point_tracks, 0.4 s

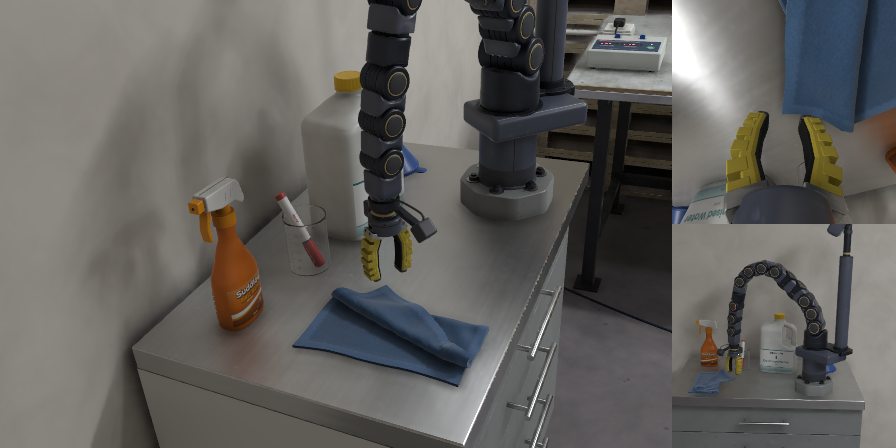R 78 62 1083, 8 87 48, -89 28 -35, 32. Camera 638, -9 -87 -49
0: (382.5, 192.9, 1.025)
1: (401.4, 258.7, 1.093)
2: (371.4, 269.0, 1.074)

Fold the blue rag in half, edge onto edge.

0: (383.2, 210.8, 1.041)
1: (399.6, 274.8, 1.108)
2: (374.6, 284.9, 1.089)
